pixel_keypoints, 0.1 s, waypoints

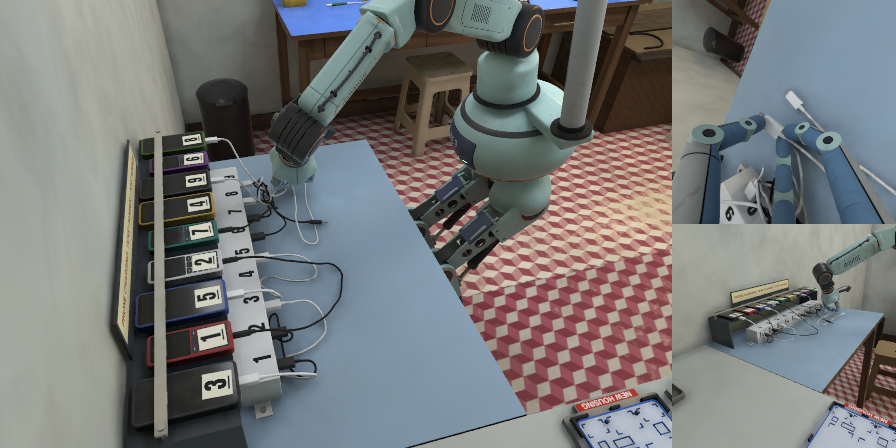R -96 -103 1079, -13 19 97, 18 97 -16, 17, tips 0 -32 146, 7 4 146, -8 4 146. Base. Camera 672, 0 -75 -66

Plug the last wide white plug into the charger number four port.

R458405499454420499456434502t500501501i488498494m511498494 B500500500
